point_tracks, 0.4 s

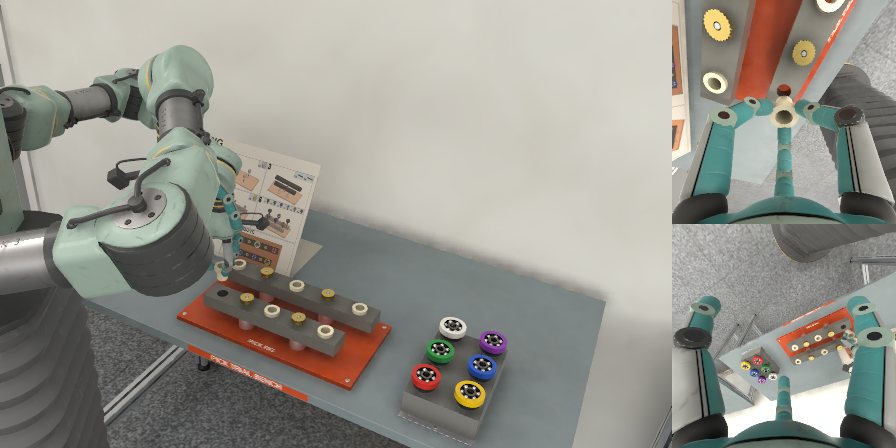R -224 16 962, -7 85 52, -7 -52 85, 142, tips 0 -82 147, 71 41 147, -71 41 147. L -248 89 1407, -6 85 52, 45 49 -75, 29, tips 0 22 145, 19 -11 146, -20 -11 146. Base. Camera 971, 6 -85 -52
0: (180.3, 161.2, 0.900)
1: (177.4, 265.4, 0.893)
2: (191.2, 206.9, 1.031)
3: (0.000, -0.082, 0.147)
4: (0.071, 0.041, 0.147)
5: (-0.071, 0.041, 0.147)
10: (219.3, 216.9, 1.344)
11: (224.5, 270.2, 1.389)
12: (217.5, 258.1, 1.425)
13: (0.000, 0.022, 0.145)
14: (0.019, -0.011, 0.146)
15: (-0.020, -0.011, 0.146)
base: (0.000, 0.000, 0.000)

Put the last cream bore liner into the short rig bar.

0: (180.2, 161.0, 0.900)
1: (177.3, 265.2, 0.893)
2: (191.1, 206.8, 1.031)
10: (219.1, 222.0, 1.350)
11: (223.2, 273.1, 1.400)
12: (218.3, 264.6, 1.425)
13: (0.000, 0.014, 0.142)
14: (0.009, -0.005, 0.141)
15: (-0.008, -0.005, 0.141)
